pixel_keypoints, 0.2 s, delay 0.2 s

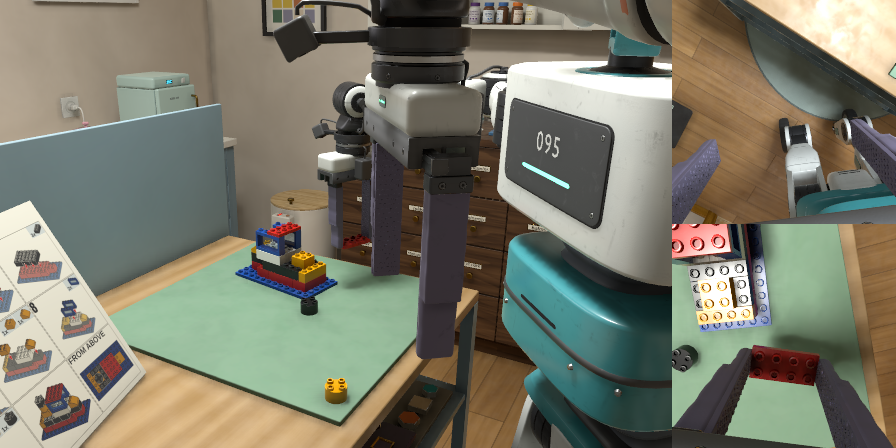R 31 24 1161, 0 95 32, 79 -20 57, 63. L 56 56 477, 0 94 33, -17 -32 93, 128. Base. Camera 1354, 0 -94 -33

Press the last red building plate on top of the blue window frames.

R469393510455489511484477510 L576380500 B500500500
